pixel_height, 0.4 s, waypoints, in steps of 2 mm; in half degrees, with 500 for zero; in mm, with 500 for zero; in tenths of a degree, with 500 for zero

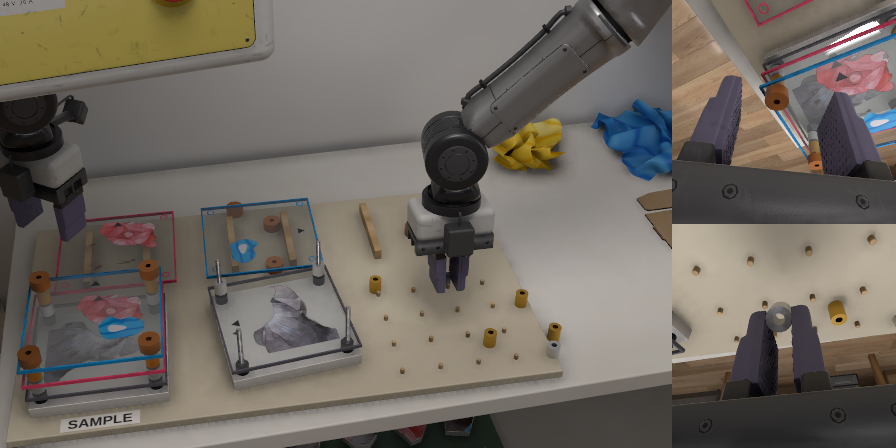R 137 738 880, 1 99 -12, 98 1 18, 14. L -348 663 901, 1 100 0, 90 -1 -43, 56. Base. Camera 1628, 0 60 80, 100 0 0

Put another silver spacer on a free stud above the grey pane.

R405280455542421525486 L049217483 B500500500
